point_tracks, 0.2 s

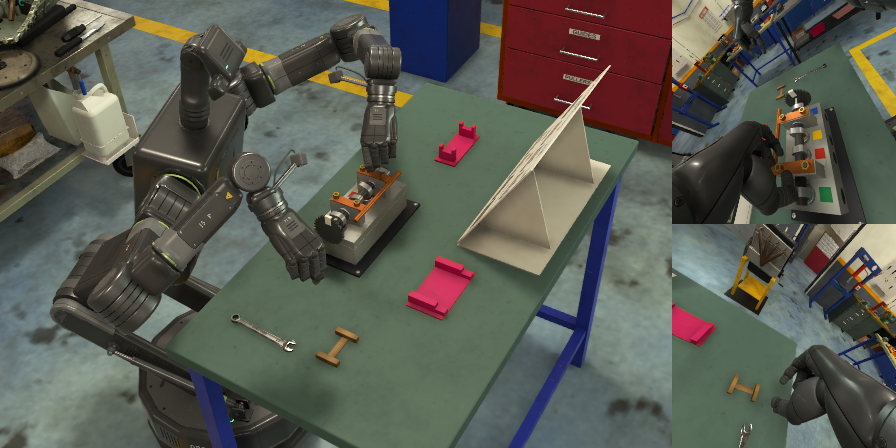R -50 90 1509, 7 74 67, 73 42 -54, 10, tips 15 29 125, 15 65 126, 6 44 74, -10 40 66, -21 39 59. L 81 -130 1819, 7 74 66, 16 -67 73, 12, tips 18 -28 106, 17 -66 108, 7 -43 74, -10 -40 66, -22 -39 60. Camera 2119, -7 -74 -67
0: (301.1, 223.7, 1.429)
1: (301.7, 268.7, 1.517)
2: (313.5, 276.2, 1.501)
3: (0.015, 0.029, 0.125)
4: (0.015, 0.065, 0.126)
5: (0.006, 0.044, 0.074)
6: (-0.010, 0.040, 0.066)
7: (-0.021, 0.039, 0.059)
10: (369.9, 118.8, 1.739)
11: (372.9, 159.6, 1.831)
12: (371.1, 168.5, 1.808)
13: (0.018, -0.028, 0.106)
14: (0.017, -0.066, 0.108)
15: (0.007, -0.043, 0.074)
16: (-0.010, -0.040, 0.066)
17: (-0.022, -0.039, 0.060)

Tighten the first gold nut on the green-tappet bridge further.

0: (301.1, 223.6, 1.429)
1: (301.7, 268.7, 1.517)
2: (313.5, 276.1, 1.501)
3: (0.015, 0.028, 0.124)
4: (0.015, 0.065, 0.125)
6: (-0.010, 0.040, 0.065)
7: (-0.021, 0.040, 0.059)
10: (375.0, 119.5, 1.732)
11: (377.1, 160.2, 1.823)
12: (377.6, 169.3, 1.799)
13: (0.018, -0.027, 0.107)
17: (-0.021, -0.039, 0.060)
